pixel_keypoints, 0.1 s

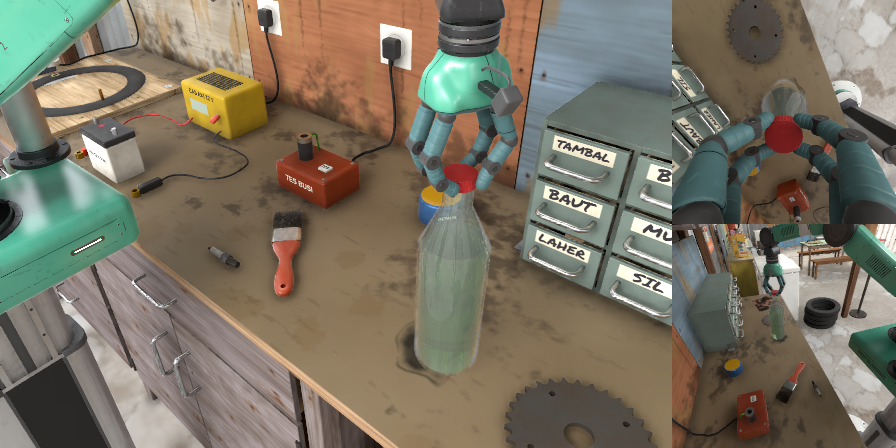R 142 -56 645, 7 81 58, -94 24 -23, 20, tips 20 -18 145, 18 18 144, -18 17 144, -18 -17 144. Camera 643, -6 -81 -58

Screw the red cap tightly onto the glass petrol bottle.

R628282500630428498611434503t498523489i500470486m500467483r500533482
